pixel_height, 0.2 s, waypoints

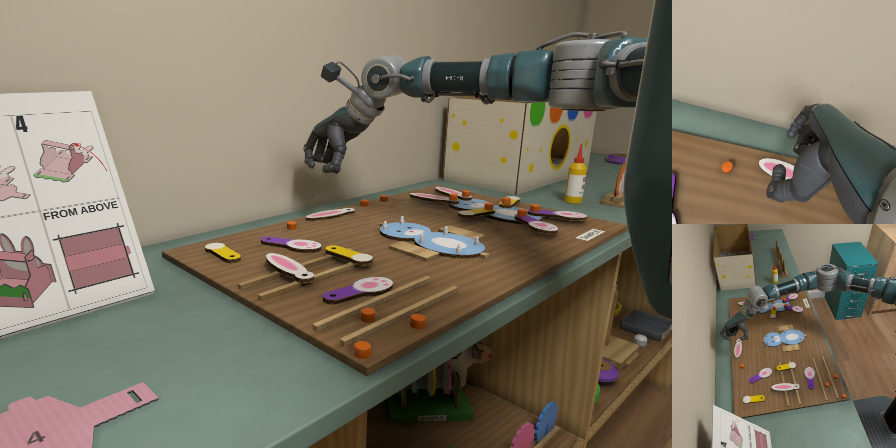R -32 207 997, -27 94 -19, -54 1 84, 25, tips 17 19 106, 17 75 107, 6 44 74, -10 40 66, -21 39 60. Base. Camera 312, 0 30 95, 100 -1 0

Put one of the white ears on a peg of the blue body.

R328170105507496490499t500500500i500499500m500500500r500500500l501500500 B500500500
